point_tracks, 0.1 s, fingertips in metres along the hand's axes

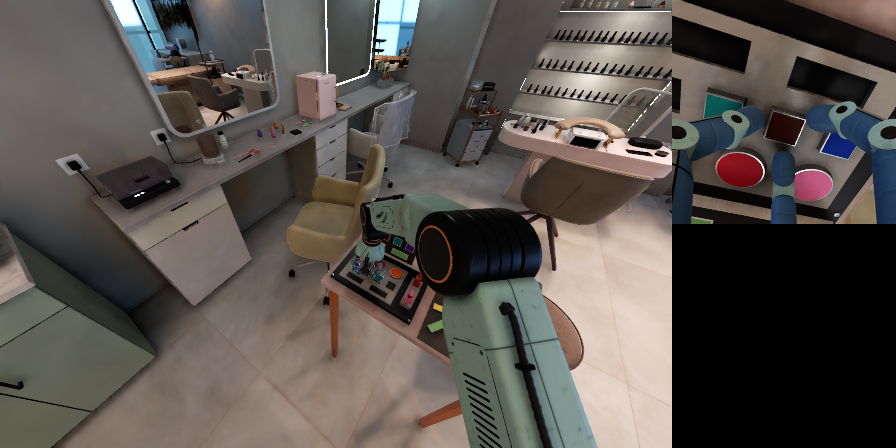R 108 158 784, 0 73 68, -67 -50 54, 35, tips 0 -25 146, 23 13 146, -22 12 146. Base. Camera 689, 0 -72 -69
0: (369.6, 245.3, 0.702)
1: (372.0, 273.2, 0.769)
2: (360.1, 263.4, 0.799)
3 thumb: (0.000, -0.025, 0.146)
4 index: (0.023, 0.013, 0.146)
5 middle: (-0.022, 0.012, 0.146)
base: (0.000, 0.000, 0.000)

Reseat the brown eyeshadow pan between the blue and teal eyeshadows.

0: (377.4, 242.5, 0.672)
1: (379.2, 270.1, 0.744)
2: (365.7, 259.2, 0.773)
3 thumb: (0.000, -0.028, 0.146)
4 index: (0.024, 0.014, 0.146)
5 middle: (-0.024, 0.014, 0.146)
